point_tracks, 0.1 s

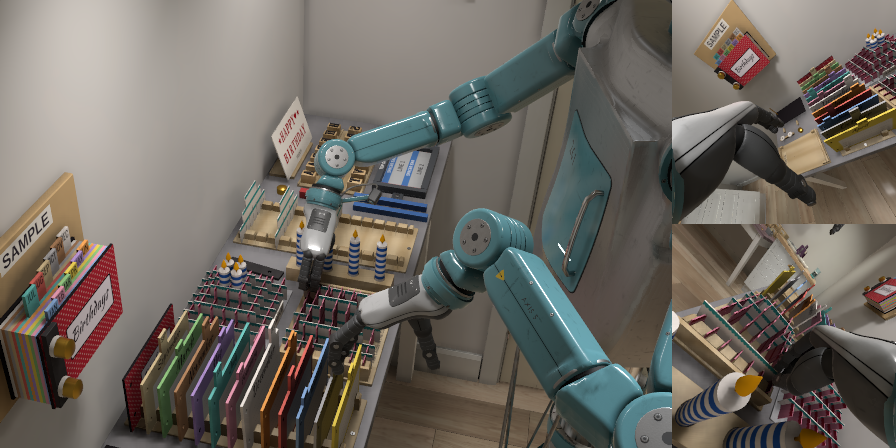R -42 105 1528, -16 86 49, -22 45 -86, 0, tips 13 40 124, 21 54 125, 4 54 126. L 62 169 1068, -3 82 57, 100 2 2, 96, tips 15 12 123, 21 -106 124, 4 -106 125. Base. Camera 1016, 3 -82 -57
0: (321.4, 224.2, 1.470)
1: (312.6, 279.2, 1.537)
2: (309.9, 284.9, 1.520)
3: (0.013, 0.040, 0.124)
4: (0.021, 0.054, 0.125)
5: (0.004, 0.054, 0.126)
10: (391.9, 284.0, 0.999)
11: (431.6, 360.1, 1.069)
12: (338.4, 358.1, 1.066)
13: (0.015, 0.012, 0.123)
14: (0.021, -0.106, 0.124)
15: (0.004, -0.106, 0.125)
base: (0.000, 0.000, 0.000)

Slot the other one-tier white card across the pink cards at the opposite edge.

0: (321.5, 224.2, 1.470)
1: (312.8, 278.9, 1.538)
2: (309.8, 285.3, 1.519)
3: (0.014, 0.039, 0.124)
4: (0.020, 0.055, 0.125)
5: (0.004, 0.055, 0.125)
